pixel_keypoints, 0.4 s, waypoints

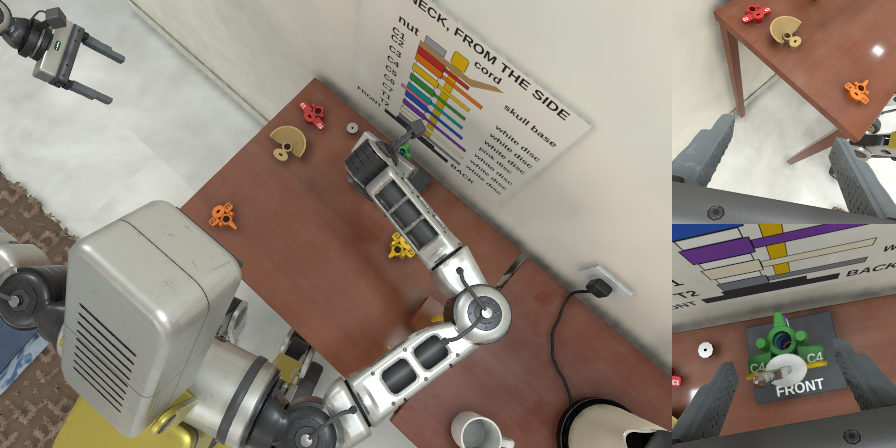R 119 -135 987, 32 -18 93, 77 62 -14, 80. L -440 -285 960, 67 28 69, -17 96 -23, 80. Base. Camera 1117, 0 -23 -97

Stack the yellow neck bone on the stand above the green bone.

R543404499539377499576422499 L210233500269316500283248500 B500500500
